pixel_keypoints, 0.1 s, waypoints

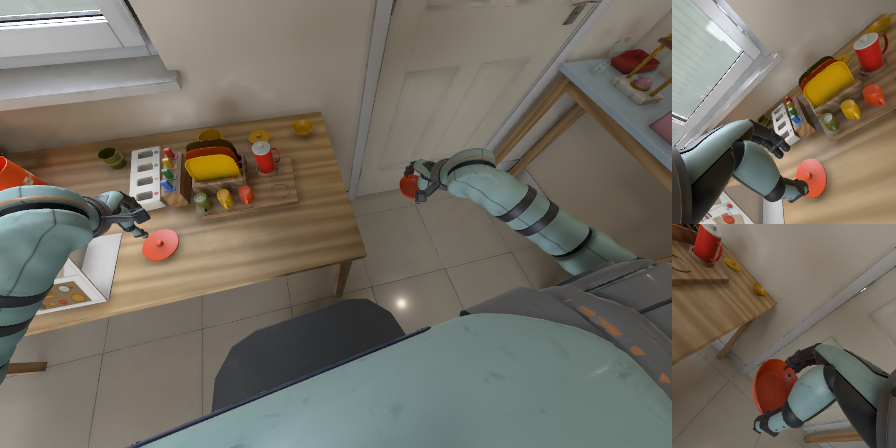R 200 -96 629, -4 44 90, -21 -88 42, 63, tips 12 1 105, 18 77 106, 4 76 105. L -394 -2 487, -4 46 89, 51 77 -38, 42, tips 13 -12 105, 18 -67 106, 4 -67 105. Base. Camera 650, 4 -46 -89

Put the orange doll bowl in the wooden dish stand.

R594396500580460505571427495t500508501i499497501m500496500 L253444500308517498301477502t500500500i500499500m500500500 B509505565
